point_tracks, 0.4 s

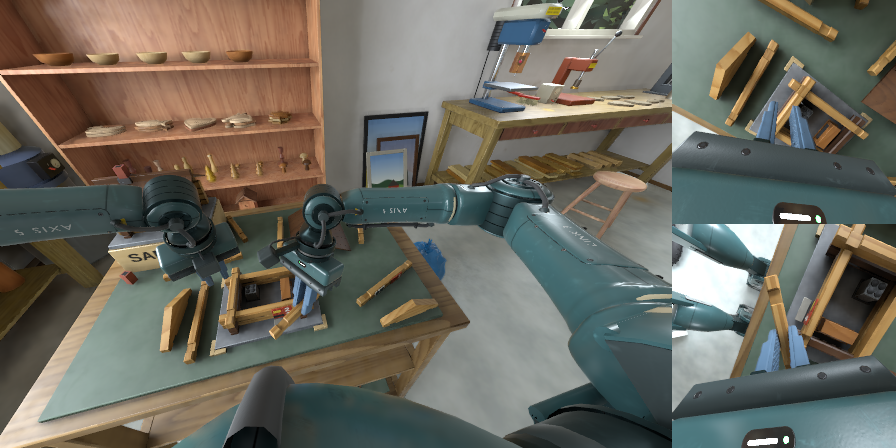R -66 157 441, -21 89 41, -76 -41 50, 14. L -246 107 460, -13 64 76, 81 -38 45, 18. Base. Camera 499, 0 -77 -64
0: (312.3, 252.0, 0.392)
1: (307.8, 307.9, 0.433)
2: (295.9, 297.7, 0.450)
10: (195.2, 241.1, 0.369)
11: (225.0, 270.5, 0.469)
12: (205.5, 279.5, 0.452)
base: (0.000, 0.000, 0.000)

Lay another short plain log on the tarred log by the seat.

0: (304.4, 239.0, 0.416)
1: (306.0, 293.6, 0.457)
2: (293.6, 288.6, 0.466)
10: (187.5, 235.4, 0.376)
11: (214.3, 265.1, 0.476)
12: (196.2, 276.3, 0.454)
